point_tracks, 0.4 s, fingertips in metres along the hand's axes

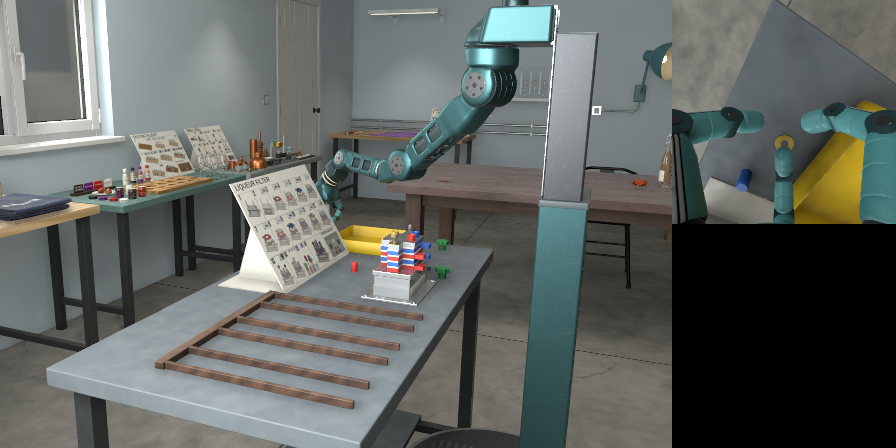R -38 5 2112, -3 93 36, 92 17 -35, 38, tips 0 -29 137, 23 13 137, -23 13 137. Base. Camera 1316, 1 -98 -22
0: (324.4, 190.1, 2.069)
1: (315.5, 223.2, 2.122)
2: (331.6, 226.1, 2.102)
3 thumb: (0.000, -0.029, 0.137)
4 index: (0.023, 0.013, 0.137)
5 middle: (-0.023, 0.013, 0.137)
base: (0.000, 0.000, 0.000)

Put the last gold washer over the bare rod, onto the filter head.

0: (324.6, 190.9, 2.057)
1: (317.5, 225.2, 2.103)
2: (330.7, 227.2, 2.085)
3 thumb: (0.000, -0.026, 0.135)
4 index: (0.015, 0.008, 0.133)
5 middle: (-0.015, 0.008, 0.133)
